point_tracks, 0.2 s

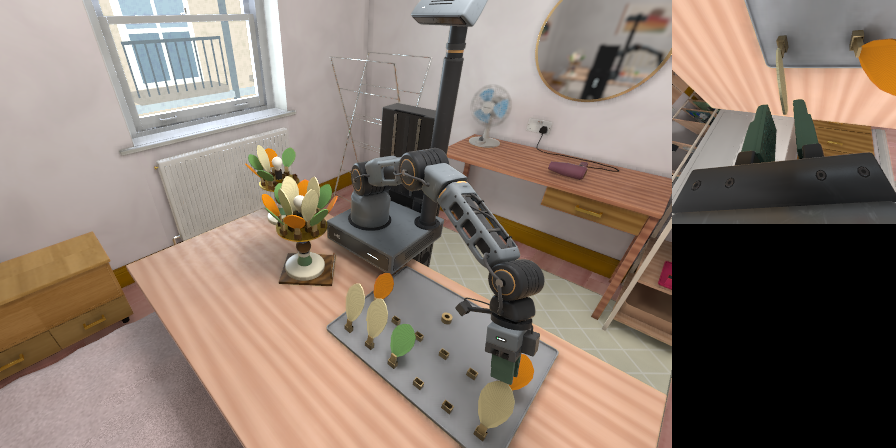R 331 289 647, -1 98 18, 70 -12 71, 22. Base. Camera 1573, -1 -84 -54
0: (510.1, 312.9, 0.626)
1: (499.7, 374.7, 0.632)
2: (506.8, 365.4, 0.662)
base: (0.000, 0.000, 0.000)

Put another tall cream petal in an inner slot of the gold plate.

0: (509.0, 317.2, 0.628)
1: (498.6, 378.7, 0.635)
2: (505.7, 369.2, 0.665)
